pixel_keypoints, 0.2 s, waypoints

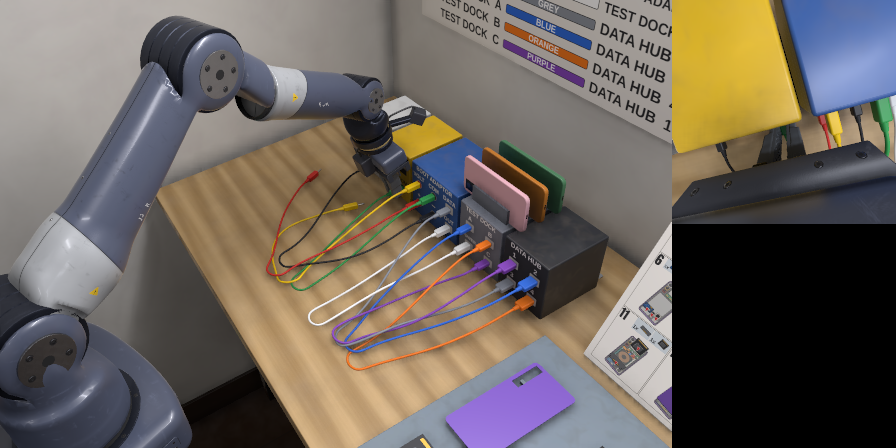R 108 -67 1175, 33 61 72, 50 53 -68, 10. Camera 771, -9 -75 -66

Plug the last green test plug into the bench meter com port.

R538377500555439498561447503
